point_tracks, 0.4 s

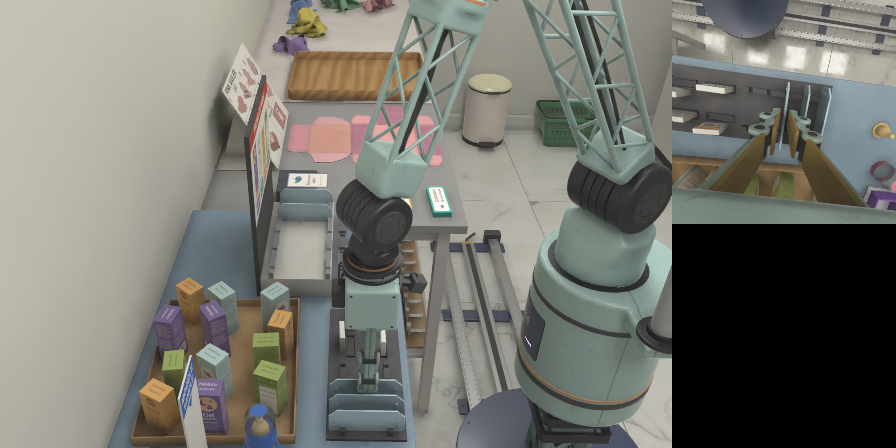R 55 263 1131, 0 82 57, -2 57 -82, 15. Camera 914, 0 -83 -56
0: (368.5, 324.1, 1.063)
1: (366.4, 367.6, 1.145)
2: (366.8, 382.9, 1.116)

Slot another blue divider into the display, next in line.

0: (368.7, 326.0, 1.065)
1: (366.6, 372.5, 1.141)
2: (366.8, 381.3, 1.124)
